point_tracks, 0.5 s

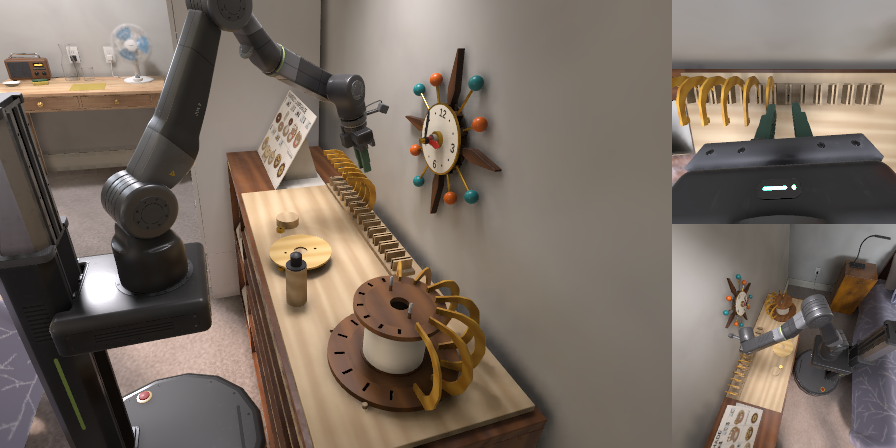R 81 -166 1195, 24 79 57, 39 46 -80, 23. Base. Camera 655, 4 -87 -49
0: (354.6, 126.0, 1.127)
1: (360.2, 162.1, 1.212)
2: (366.8, 167.3, 1.178)
base: (0.000, 0.000, 0.000)

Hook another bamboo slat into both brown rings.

0: (351.3, 140.5, 1.183)
1: (357.6, 174.1, 1.267)
2: (362.7, 179.7, 1.233)
